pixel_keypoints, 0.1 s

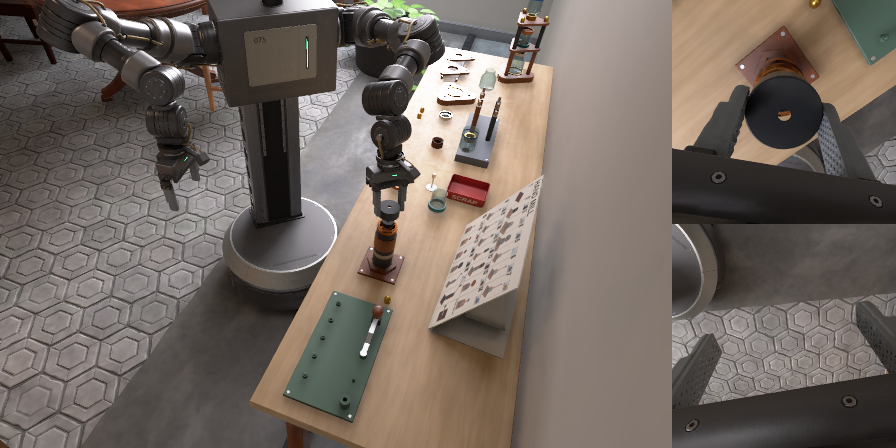R -387 -85 1206, -3 71 70, -24 68 -70, 110. L 137 -40 1206, 4 83 55, -94 21 -25, 55. Base. Camera 1764, 3 -71 -70

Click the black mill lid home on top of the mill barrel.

R340392500 L553416505539483506563475504 B500500500
